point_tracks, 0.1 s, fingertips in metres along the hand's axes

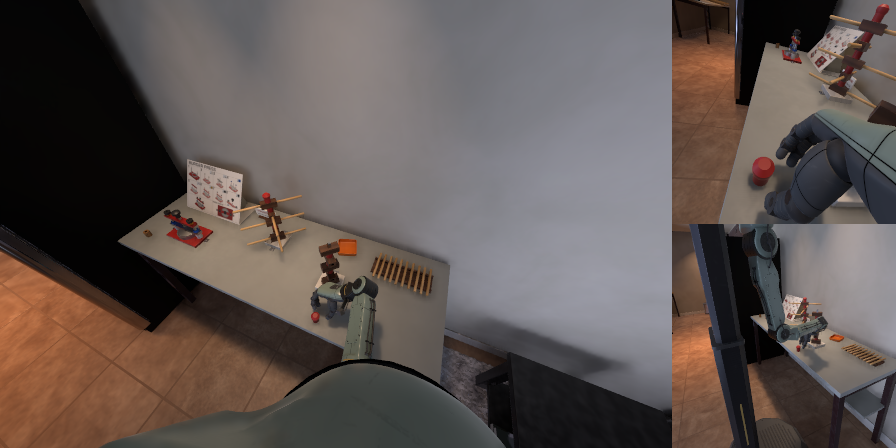R -56 355 922, -24 83 50, -72 -50 49, 47, tips 19 23 149, 31 90 150, 8 89 150, -14 48 79. Base. Head 23 46. Camera 968, 0 -70 -72
0: (327.8, 289.3, 0.862)
1: (327.2, 315.0, 0.906)
2: (315.9, 303.7, 0.939)
3 thumb: (0.019, 0.023, 0.149)
4 index: (0.031, 0.090, 0.150)
5 middle: (0.008, 0.089, 0.150)
6 ring: (-0.014, 0.048, 0.079)
base: (0.000, 0.000, 0.000)
head: (0.401, 0.800)

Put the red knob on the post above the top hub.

0: (323.3, 294.0, 0.872)
1: (322.6, 318.8, 0.917)
2: (312.1, 308.1, 0.949)
3 thumb: (0.019, 0.026, 0.149)
4 index: (0.031, 0.087, 0.150)
5 middle: (0.008, 0.087, 0.150)
6 ring: (-0.013, 0.048, 0.080)
